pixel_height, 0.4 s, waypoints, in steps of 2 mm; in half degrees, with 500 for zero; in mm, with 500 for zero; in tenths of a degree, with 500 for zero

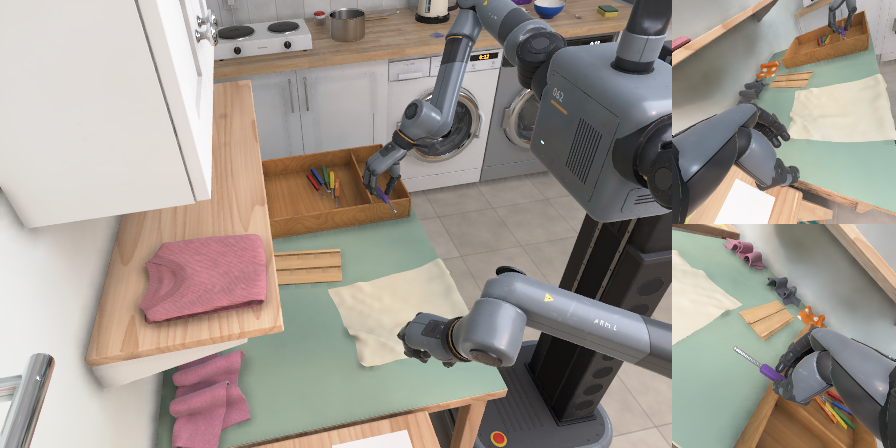R 92 750 1027, 0 100 1, -95 0 -31, 10, tips 17 34 123, 25 60 124, 6 61 125, -14 60 121. L 139 718 495, 12 98 13, 78 -1 -63, 40, tips 17 -19 123, 26 -75 125, 6 -75 125, -13 -40 67. Base. Camera 1699, -3 64 77, 100 5 0

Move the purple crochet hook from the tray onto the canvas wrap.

R395200474499496500490t500507498i500495498m500497498r500500500 L432351490500500500499t500500500i500501500m500501500r500500500 B500500500
